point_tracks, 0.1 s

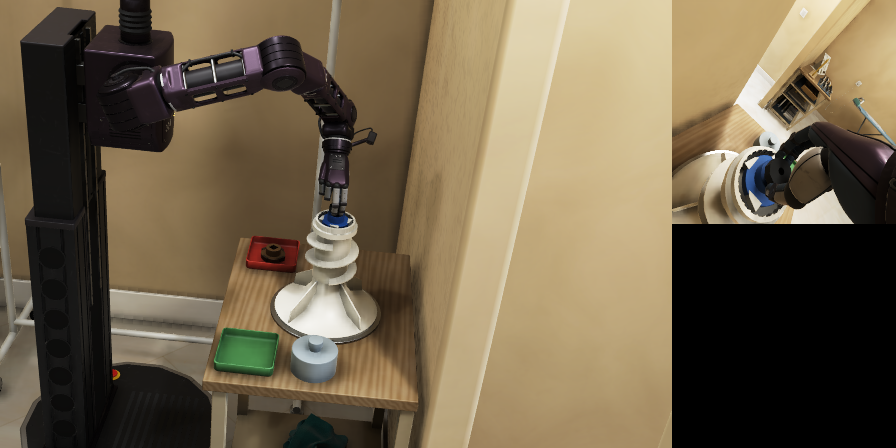R 3 -38 1938, -10 86 50, 1 50 -86, 28, tips 12 18 104, 20 58 105, 5 59 105, -8 34 48, -18 33 44. Base. Camera 1208, 10 -86 -50
0: (342.3, 156.3, 1.878)
1: (336.4, 200.4, 1.958)
2: (336.7, 211.0, 1.917)
3: (0.012, 0.018, 0.104)
4: (0.020, 0.058, 0.105)
5: (0.005, 0.059, 0.105)
6: (-0.008, 0.034, 0.048)
7: (-0.018, 0.033, 0.044)
base: (0.000, 0.000, 0.000)

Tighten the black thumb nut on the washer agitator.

0: (342.3, 156.2, 1.877)
1: (332.0, 200.1, 1.956)
2: (341.0, 211.2, 1.917)
3: (0.012, 0.016, 0.104)
4: (0.020, 0.061, 0.105)
5: (0.006, 0.061, 0.105)
6: (-0.008, 0.034, 0.049)
7: (-0.018, 0.033, 0.045)
